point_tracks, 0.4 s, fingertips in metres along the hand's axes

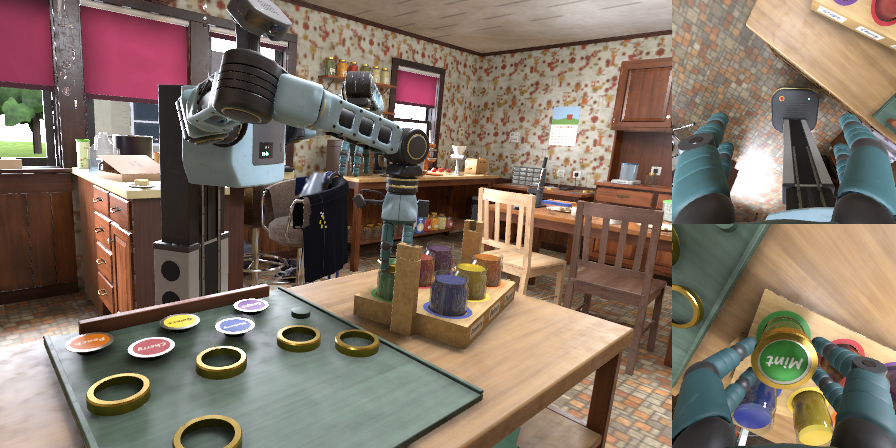R 116 72 860, -5 98 19, 18 -18 97, 54, tips 19 -35 130, 19 36 131, -19 37 131, -19 -36 131. L 51 -146 1192, -5 98 19, -27 17 -95, 112, tips 19 66 131, 19 -66 131, -19 -66 131, -19 66 131. Base. Camera 340, 5 -98 -19
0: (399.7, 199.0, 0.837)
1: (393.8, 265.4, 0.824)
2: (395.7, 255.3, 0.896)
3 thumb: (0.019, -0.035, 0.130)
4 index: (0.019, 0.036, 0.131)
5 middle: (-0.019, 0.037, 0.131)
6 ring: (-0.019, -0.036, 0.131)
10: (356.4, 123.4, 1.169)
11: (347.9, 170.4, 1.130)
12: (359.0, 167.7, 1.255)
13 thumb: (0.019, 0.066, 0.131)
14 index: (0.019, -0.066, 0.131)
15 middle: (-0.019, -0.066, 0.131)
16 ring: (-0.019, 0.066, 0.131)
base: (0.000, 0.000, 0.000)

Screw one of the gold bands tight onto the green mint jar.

0: (399.4, 201.0, 0.837)
1: (385.6, 264.8, 0.839)
2: (403.4, 259.5, 0.881)
3 thumb: (0.018, -0.020, 0.128)
4 index: (0.021, 0.011, 0.126)
5 middle: (-0.017, 0.012, 0.126)
6 ring: (-0.017, -0.010, 0.126)
10: (356.7, 123.4, 1.169)
11: (348.1, 170.5, 1.130)
12: (359.3, 167.7, 1.254)
